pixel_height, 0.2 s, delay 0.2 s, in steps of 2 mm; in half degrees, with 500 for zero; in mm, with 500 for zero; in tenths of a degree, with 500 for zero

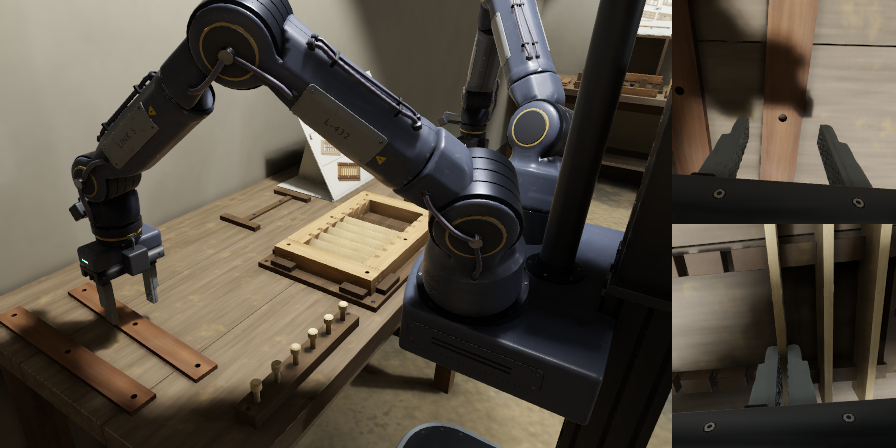R 373 482 1290, 0 100 1, 55 0 84, 6. L -313 472 647, 0 100 0, 60 0 80, 60. Base. Camera 1338, 1 44 90, 100 -2 0

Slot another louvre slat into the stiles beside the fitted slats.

R466166442500500500494 L132304433 B500500500
